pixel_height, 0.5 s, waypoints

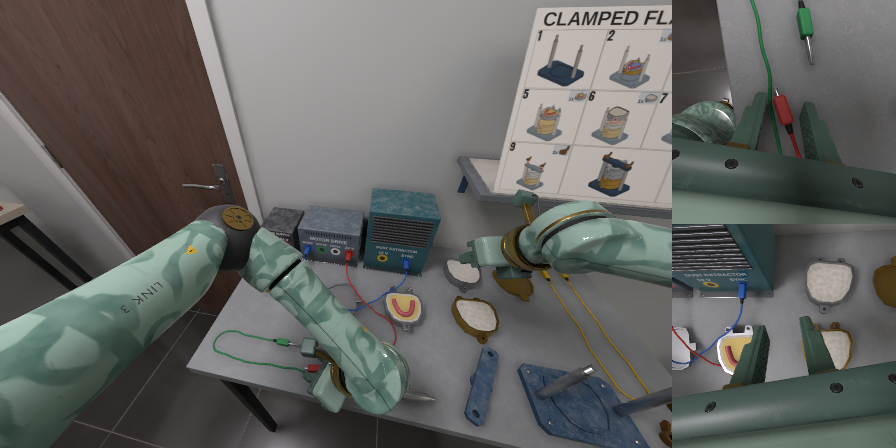R 293 355 323, -1 81 58, 100 -2 4, 32. L -44 537 179, -51 81 31, 52 0 85, 35. Base. Camera 557, 0 63 78, 100 0 0

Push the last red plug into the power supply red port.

R474257202 L314367020500500500465 B500500500
